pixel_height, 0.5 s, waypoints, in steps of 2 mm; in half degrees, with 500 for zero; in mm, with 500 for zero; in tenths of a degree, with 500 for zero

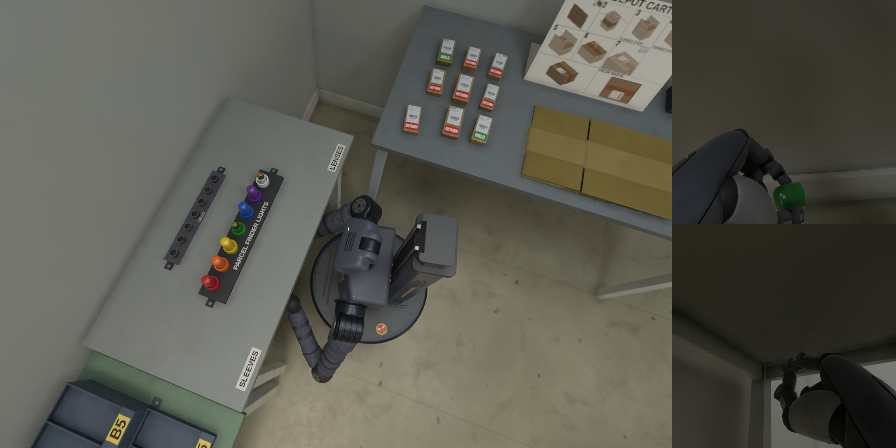R -265 1084 484, -59 11 80, 32 -88 36, 0, tips 33 78 95, 29 110 122, 5 41 64, -10 37 59, -22 38 54. L -304 1509 311, -18 73 66, 94 32 -10, 12, tips 16 -27 124, 15 -63 126, 7 -45 63, -11 -43 56, -22 -42 51. Base. Camera 1777, 0 94 34, 100 0 0

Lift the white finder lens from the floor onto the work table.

R258198346500500500500t500500500i500500500m500500500r500500500l500500500 L266271134500500500488t501488497i501511497m500500500r500501500l501501500 B586505566
